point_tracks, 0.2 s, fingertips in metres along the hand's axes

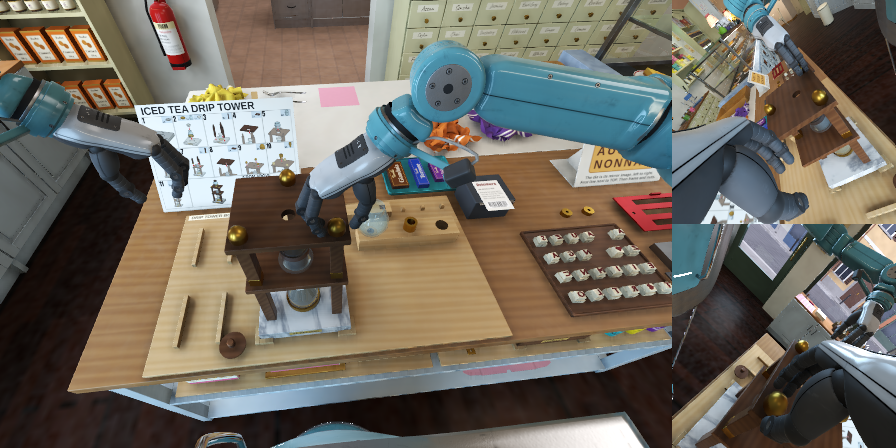R 3 -1 431, -3 63 78, -99 9 -11, 35, tips 15 22 125, 24 72 126, 6 72 125. L -271 -50 452, 0 63 78, -94 27 -22, 36, tips 16 -21 124, 24 -72 125, 6 -72 125. Base. Camera 1442, 0 -63 -78
0: (340.2, 155.5, 0.338)
1: (355.4, 220.6, 0.434)
2: (318.2, 224.0, 0.428)
3 thumb: (0.015, 0.022, 0.125)
4 index: (0.024, 0.072, 0.126)
5 middle: (0.006, 0.072, 0.125)
10: (110.6, 118.8, 0.359)
11: (136.7, 194.6, 0.446)
12: (175.9, 185.7, 0.458)
13 thumb: (0.016, -0.021, 0.124)
14 index: (0.024, -0.072, 0.125)
15 middle: (0.006, -0.072, 0.125)
base: (0.000, 0.000, 0.000)

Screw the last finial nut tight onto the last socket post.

0: (339.9, 155.2, 0.340)
1: (352.5, 216.6, 0.440)
2: (320.6, 228.0, 0.425)
3 thumb: (0.015, 0.024, 0.125)
4 index: (0.024, 0.070, 0.126)
5 middle: (0.006, 0.070, 0.126)
10: (110.5, 119.1, 0.359)
11: (136.7, 194.8, 0.446)
12: (175.8, 185.9, 0.458)
